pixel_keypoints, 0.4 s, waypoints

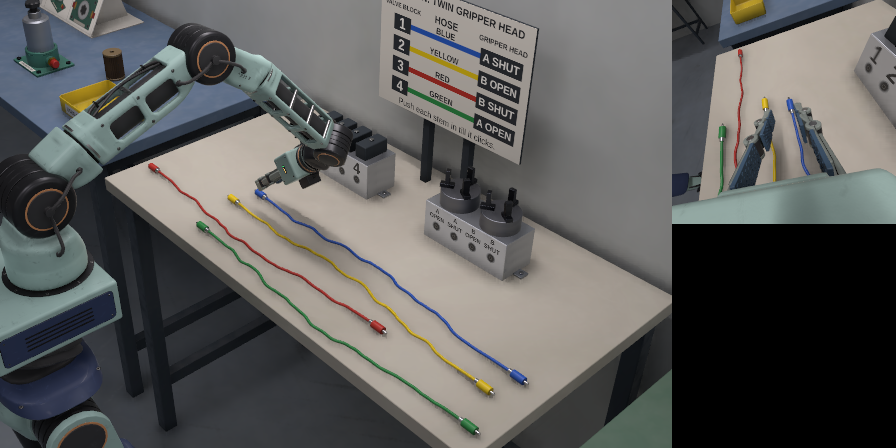R -141 -97 2018, -49 20 85, 77 -36 52, 36. Base. Camera 1156, 0 -82 -57

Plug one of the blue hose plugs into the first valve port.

R457419516
